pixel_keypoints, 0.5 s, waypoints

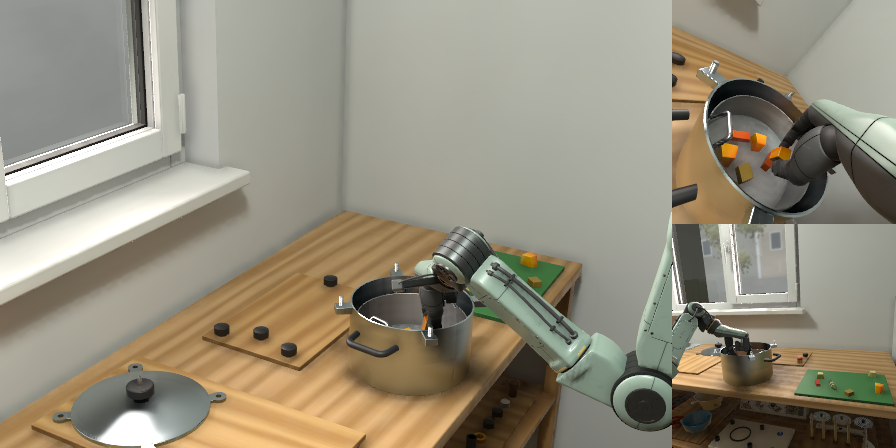R 169 173 1683, 4 83 55, -10 -55 83, 8, tips 19 38 149, 21 75 150, 8 54 76, -13 52 68. Base. Camera 1662, 2 -93 -37

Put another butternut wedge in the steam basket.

R594586506593672507591661503t501510498i501491498m500499500r500500500 B500500500
